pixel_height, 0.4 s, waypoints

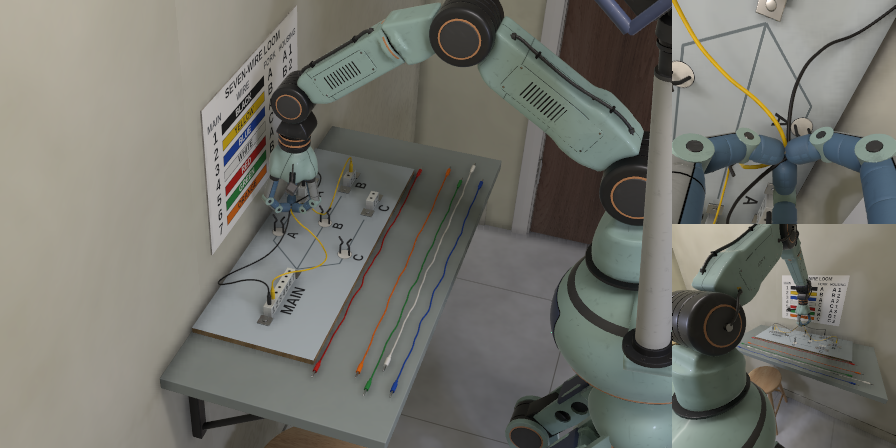R -66 1164 1563, -5 100 2, -86 -5 50, 2, tips 0 -8 133, 8 5 133, -7 5 133. Base. Camera 1254, 1 61 79, 100 -2 0

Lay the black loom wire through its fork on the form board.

R264226071504479508498t500504498i494496496m506496496
